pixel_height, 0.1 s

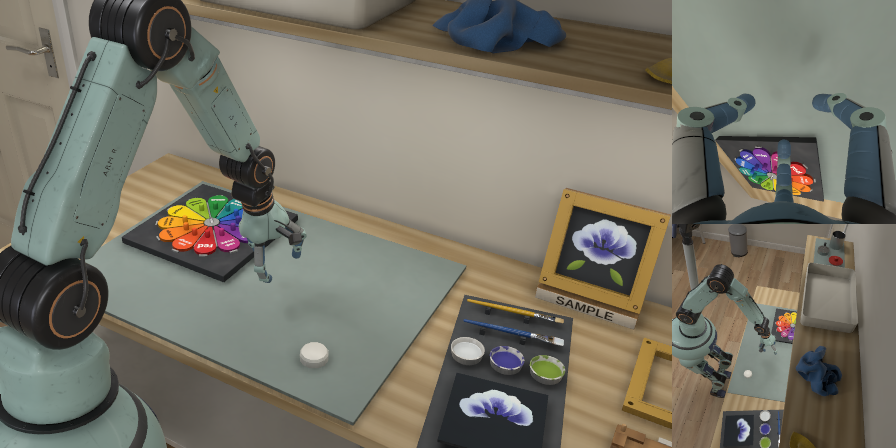R -113 814 1146, 14 97 21, -95 19 -26, 73, tips 0 -45 146, 38 22 146, -39 22 146. Base. Camera 912, 1 54 84, 100 -1 0

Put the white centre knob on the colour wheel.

R284277094496519505500t500500500i500500500m500500500 B500500500
